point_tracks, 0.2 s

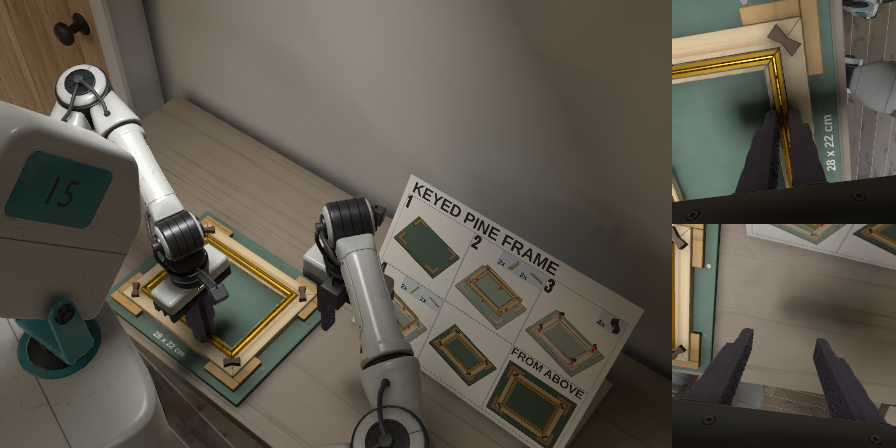R 18 169 1251, 1 66 75, 79 45 -41, 64. L -230 186 1410, 2 65 76, -64 59 -49, 11. Base. Camera 2071, -1 -66 -75
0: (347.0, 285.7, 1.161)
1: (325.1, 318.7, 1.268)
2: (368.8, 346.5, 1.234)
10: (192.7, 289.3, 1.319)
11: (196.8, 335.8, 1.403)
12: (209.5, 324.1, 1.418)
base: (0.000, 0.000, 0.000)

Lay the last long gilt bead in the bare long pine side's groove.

0: (347.0, 285.6, 1.161)
1: (325.1, 318.6, 1.268)
2: (368.8, 346.4, 1.234)
10: (192.8, 289.6, 1.320)
11: (191.7, 340.9, 1.397)
12: (214.6, 319.8, 1.425)
